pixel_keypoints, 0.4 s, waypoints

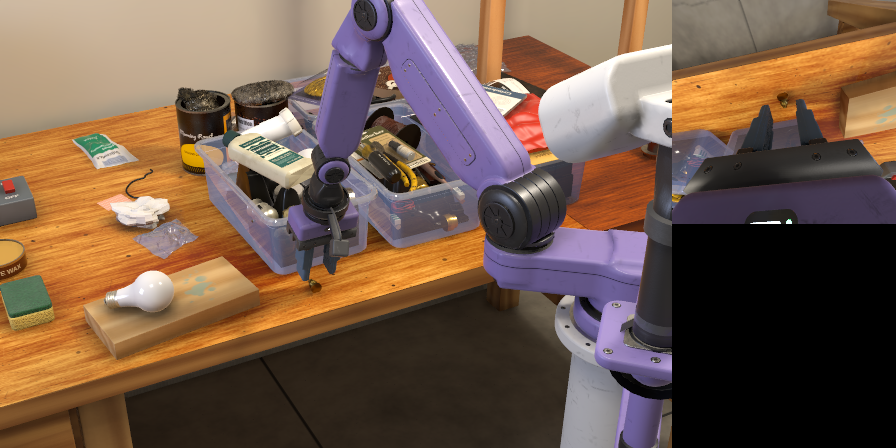R -30 66 1531, -11 70 70, -90 23 -37, 34. Camera 876, -2 -86 -50

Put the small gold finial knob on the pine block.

R484496513493569512462583512
